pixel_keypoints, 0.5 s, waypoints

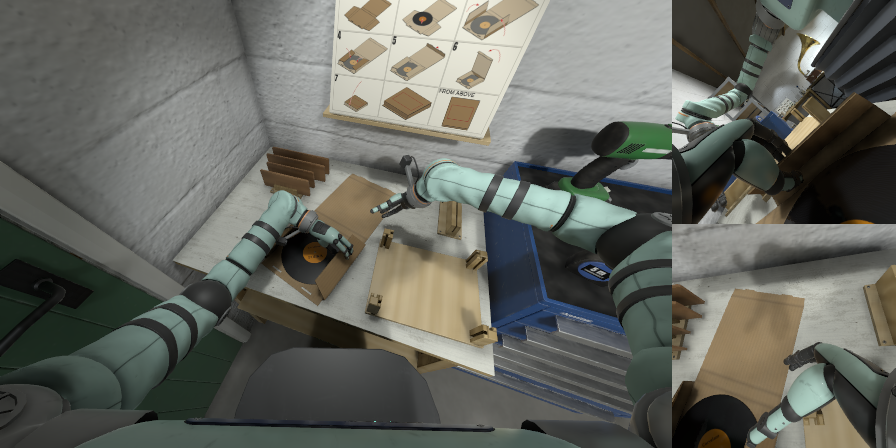R 122 -34 633, -82 39 42, 46 1 89, 81, tips 13 -11 103, 18 88 104, 4 89 106. L 18 85 617, 50 70 51, -74 3 68, 19, tips 13 -23 104, 18 -55 105, 4 -53 105. Base. Head 1 49. Camera 593, 0 -60 -80

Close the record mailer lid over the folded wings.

R592454508542460522554481506t500501501i500500500m500500500 L482499499502544492509545508t499494500i500507500m500508500 B500500500
